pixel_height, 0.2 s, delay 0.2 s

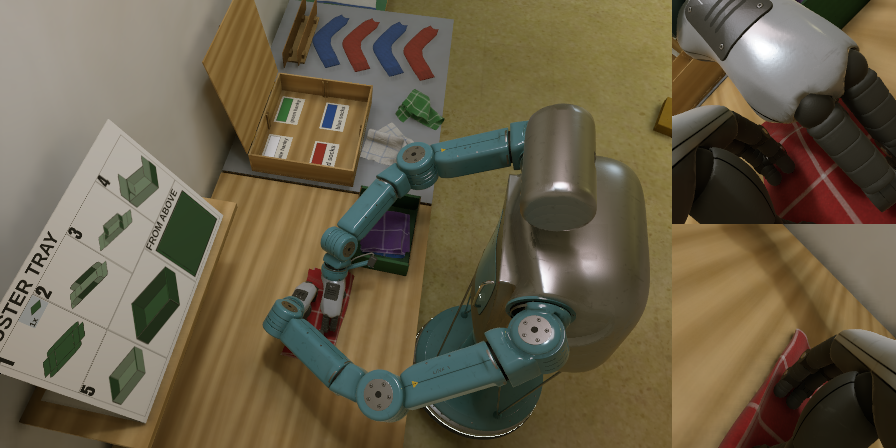R -8 1239 476, 0 100 0, -26 0 -97, 46, tips 15 16 124, 21 78 125, 4 78 125. L -78 1240 495, 1 100 2, -26 2 -97, 46, tips 15 -16 124, 22 -77 125, 4 -77 125. Base. Camera 1256, 0 85 52, 100 0 0

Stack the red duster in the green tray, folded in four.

R333315013500500500491t500506500i500496500m500495500 L307308013500500500492t500494500i500504500m500505500
